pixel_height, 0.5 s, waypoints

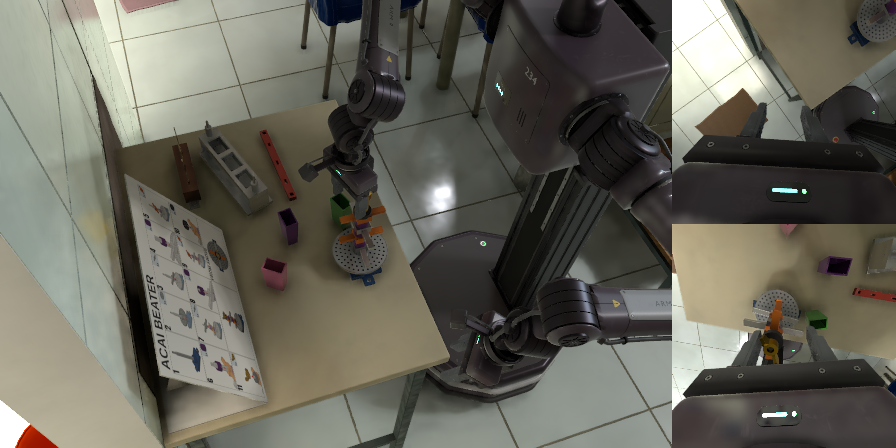R 30 1034 761, 1 100 1, -58 0 81, 63. L 206 1058 438, -39 90 17, 38 -1 93, 48. Base. Camera 1240, 0 83 56, 100 0 0

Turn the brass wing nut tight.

R344185206499476500499 L452360182 B500500500
